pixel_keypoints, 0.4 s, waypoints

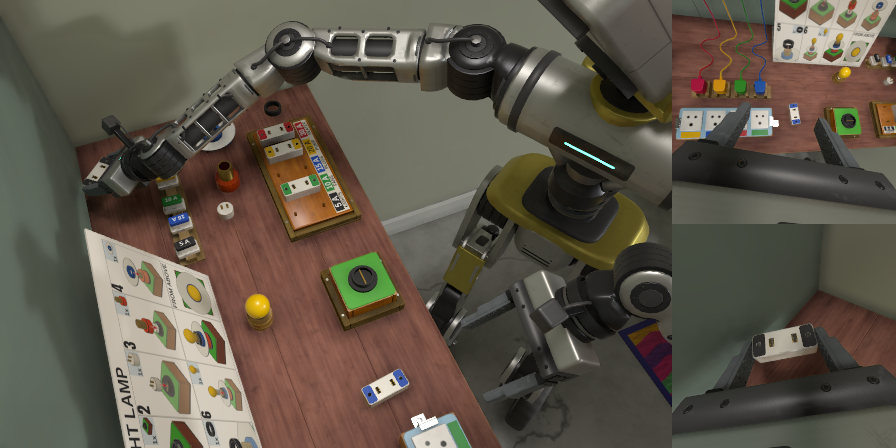R -460 -99 1133, -77 8 63, 34 -78 52, 76. L 180 162 699, -65 50 57, -16 -82 54, 83. Base. Camera 966, 0 -55 -83

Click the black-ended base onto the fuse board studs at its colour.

R334414466287441479317396473 L732636500 B500500500
